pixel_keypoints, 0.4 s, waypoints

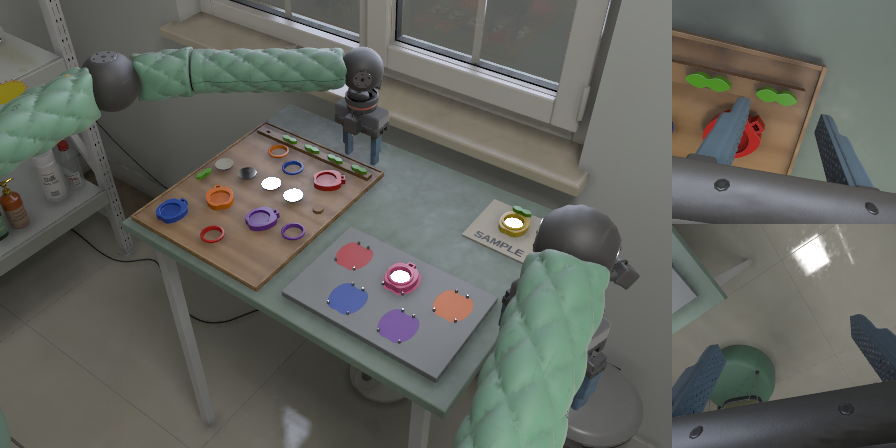R 258 177 875, 2 74 67, 57 54 -62, 110. L 57 -156 1542, 2 74 67, 80 39 -46, 58. Camera 995, -2 -74 -67

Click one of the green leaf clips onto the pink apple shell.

R722614501666660501744763501 L522346521536421521508403520
